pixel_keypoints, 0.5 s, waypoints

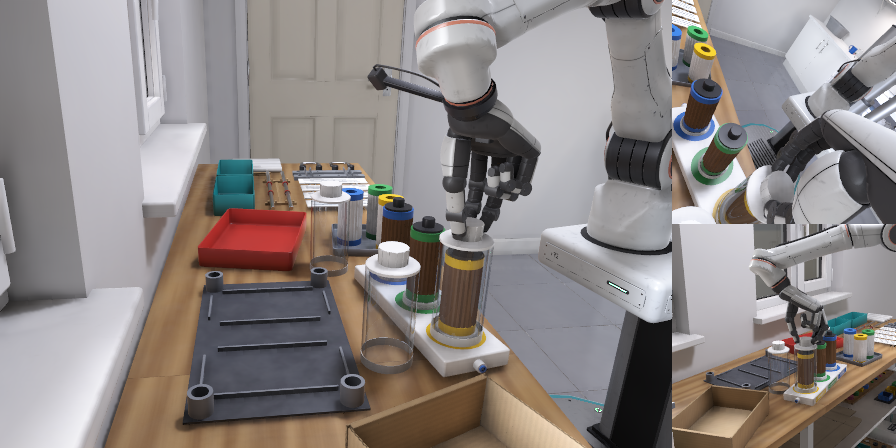R 196 -4 816, -3 94 33, 65 -23 73, 34, tips 22 39 176, 34 94 177, 9 94 177, -14 57 87, -30 57 78. Base. Camera 484, 3 -94 -33

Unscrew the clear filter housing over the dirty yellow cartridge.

R640381503628507508632495501t505546482i497477492m499477490r499502493l500502495 B500500500
